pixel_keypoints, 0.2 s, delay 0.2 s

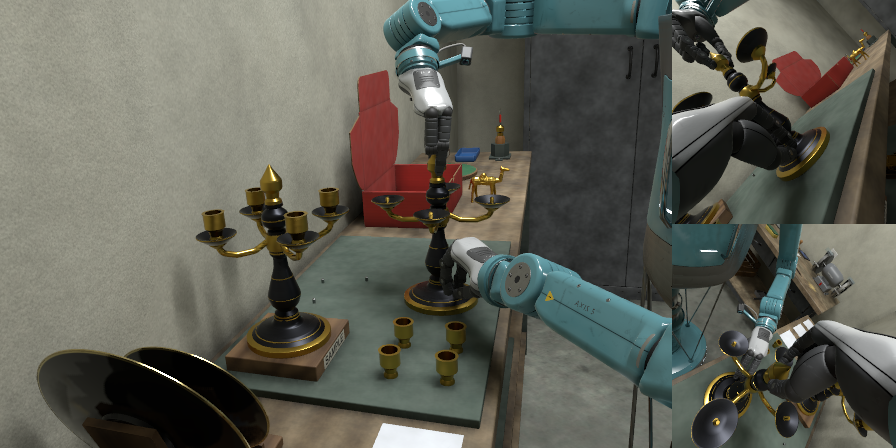R 148 -90 837, 8 95 31, 0 31 -95, 11, tips 15 29 124, 16 66 125, 7 44 71. L 181 97 851, -16 57 81, 31 80 -50, 0, tips 15 -41 124, 22 -51 125, 4 -49 125. Camera 408, -8 -95 -30

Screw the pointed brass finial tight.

R596283503602405492595408510t502511497i502487496m500500496 L648531501t501497499i499502499m500500500
